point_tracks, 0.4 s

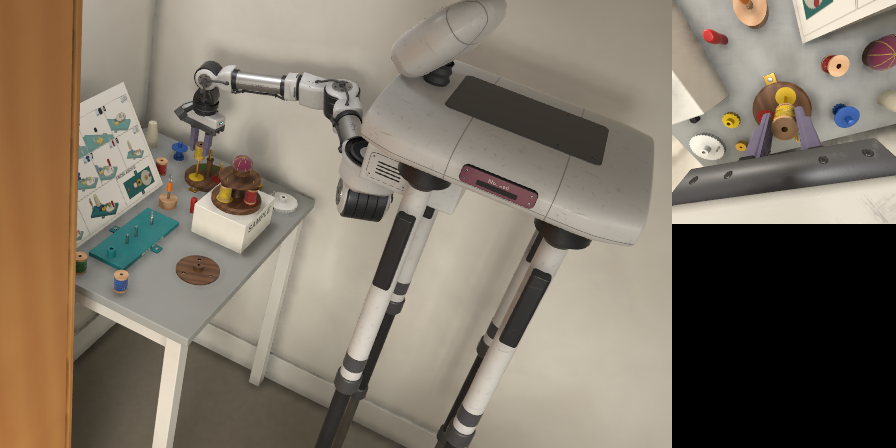R -381 -210 2008, -22 80 56, -86 -43 28, 31. Base. Camera 1170, 23 -79 -57
0: (203.8, 109.8, 1.940)
1: (206.2, 151.4, 2.001)
2: (191.6, 144.1, 2.015)
base: (0.000, 0.000, 0.000)

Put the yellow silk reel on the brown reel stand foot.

0: (203.2, 113.8, 1.946)
1: (204.7, 154.8, 2.008)
2: (191.8, 148.3, 2.020)
